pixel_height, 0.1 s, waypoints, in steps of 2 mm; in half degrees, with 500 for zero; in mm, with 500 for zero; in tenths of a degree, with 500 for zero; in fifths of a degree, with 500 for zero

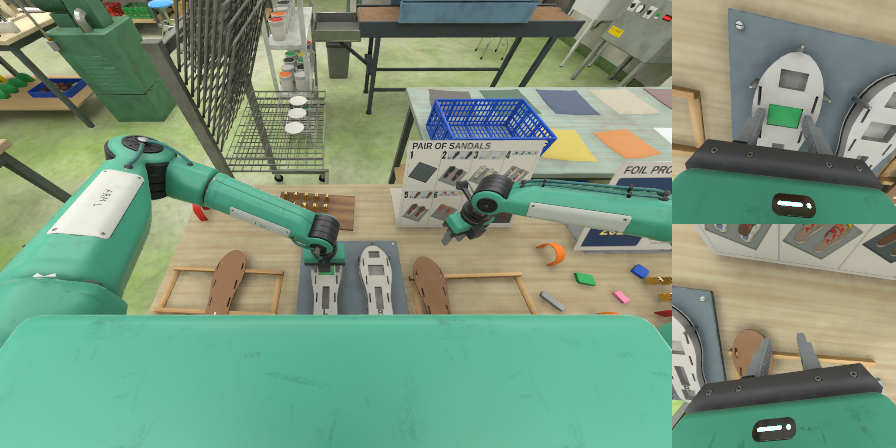R 356 601 336, -1 100 0, 96 1 30, 38. L -31 655 263, 0 100 0, 100 0 0, 56. Base. Head 0 57. Camera 1503, 0 84 55, 100 0 0

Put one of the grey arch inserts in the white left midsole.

R451238451500501500500 L321259444500489500500 B500500500 E499500
